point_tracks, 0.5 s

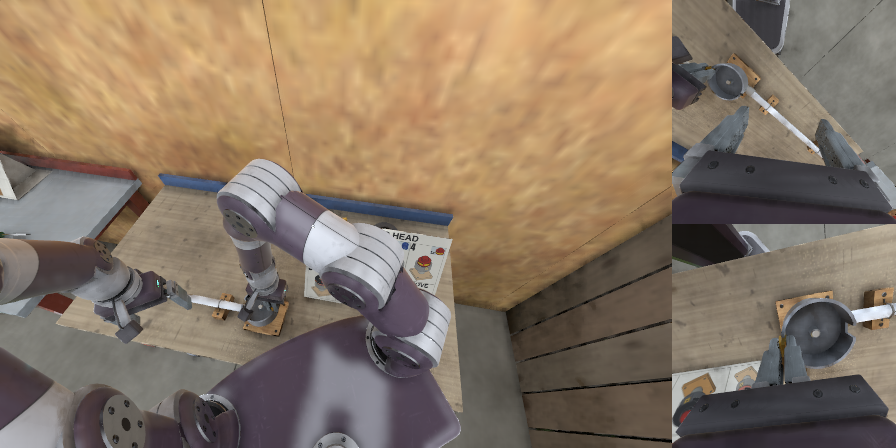R -181 235 753, -2 66 75, -98 -15 11, 10. L -375 189 558, 0 58 81, -91 33 -24, 94. Base. Camera 886, 0 -59 -81
0: (265.0, 284.0, 0.663)
1: (277.5, 305.0, 0.752)
2: (267.7, 303.1, 0.755)
10: (123.5, 289.9, 0.460)
11: (131.2, 322.0, 0.544)
12: (188.2, 300.2, 0.572)
base: (0.000, 0.000, 0.000)

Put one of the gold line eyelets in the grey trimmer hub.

0: (264.8, 290.5, 0.666)
1: (276.7, 306.5, 0.762)
2: (270.2, 305.2, 0.764)
10: (124.5, 288.8, 0.462)
11: (131.9, 321.1, 0.545)
12: (188.8, 299.4, 0.573)
